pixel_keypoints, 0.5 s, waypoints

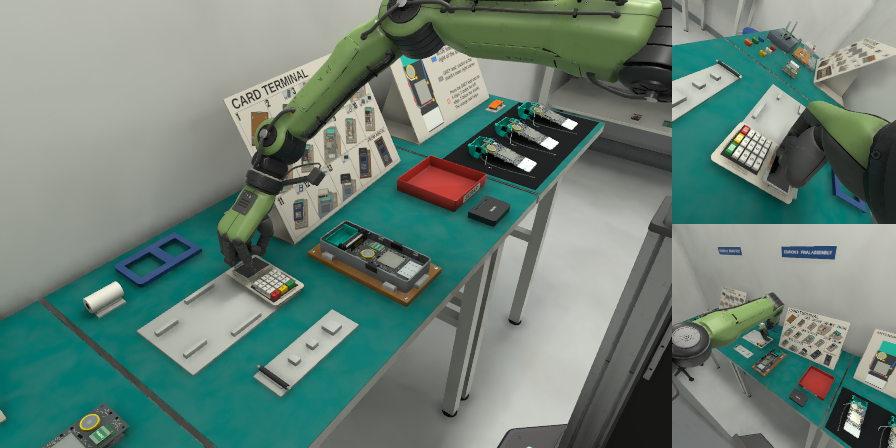R -147 75 917, 0 83 56, -63 44 -64, 0, tips 21 44 81, 18 48 125, 6 44 75, -10 40 66. Base. Camera 1443, 0 -82 -57

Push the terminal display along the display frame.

R408477500419558500411567501t500500500i500500501m500500500r500499500 B500500500
